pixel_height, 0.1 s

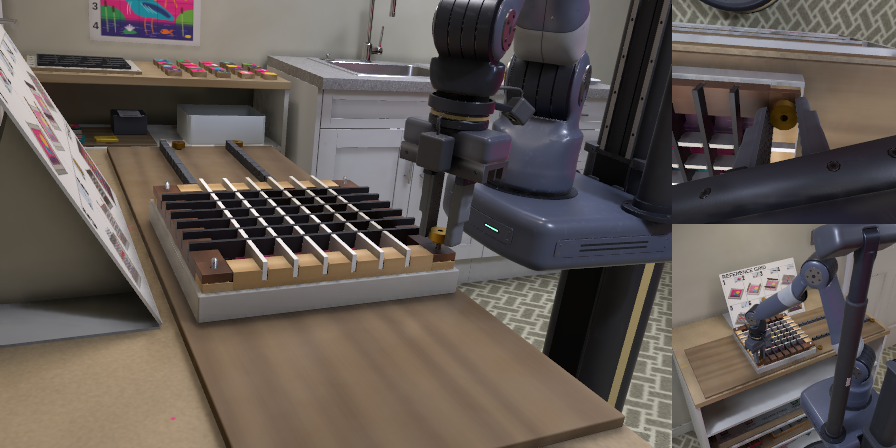R 142 243 691, 0 100 1, 70 1 -71, 25. Base. Camera 329, 3 34 94, 100 -9 0

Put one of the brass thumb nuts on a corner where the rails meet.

R440233081500500500475 B500500500
